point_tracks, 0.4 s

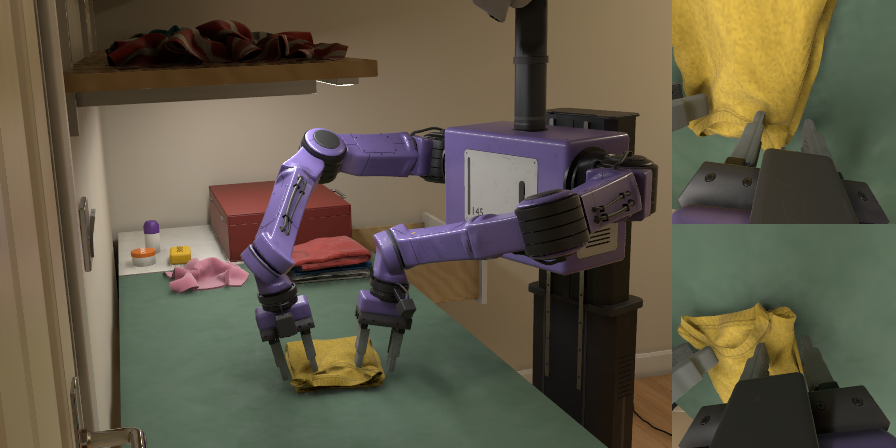R -67 256 1530, 25 94 24, -96 27 -6, 43. L 70 246 1544, -17 97 20, 98 14 15, 48. Base. Camera 1398, -4 -97 -22
0: (280.1, 305.0, 1.501)
1: (314.7, 361.7, 1.532)
2: (280.6, 371.5, 1.528)
10: (386.0, 296.5, 1.520)
11: (392.3, 361.9, 1.549)
12: (355.5, 357.5, 1.539)
base: (0.000, 0.000, 0.000)

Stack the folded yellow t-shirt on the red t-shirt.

0: (281.9, 312.4, 1.504)
1: (313.4, 369.7, 1.535)
2: (284.8, 377.8, 1.532)
10: (385.4, 304.2, 1.523)
11: (388.4, 369.0, 1.551)
12: (358.3, 365.4, 1.542)
